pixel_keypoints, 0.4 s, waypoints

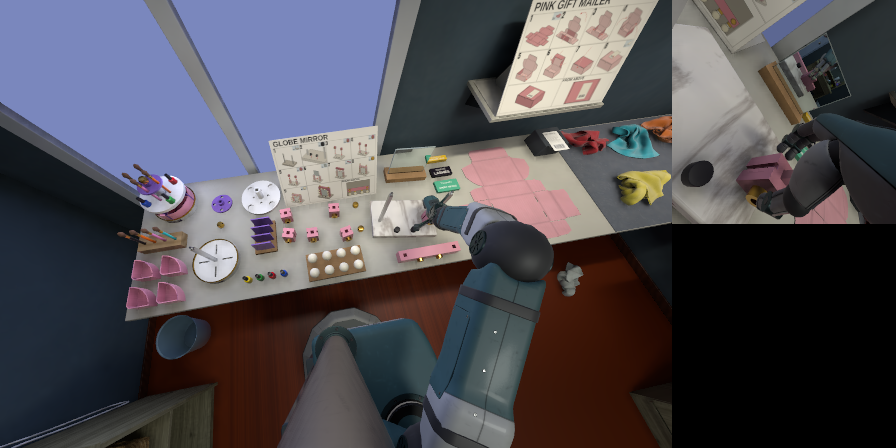R 382 -42 915, 32 37 87, -4 -92 40, 56, tips 15 10 124, 24 82 125, 6 82 125. Base. Head 80 67. Camera 913, 0 -39 -92

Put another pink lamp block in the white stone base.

R594459482595495481590466487t500500500i500501500m500501500 B499500500 E500500
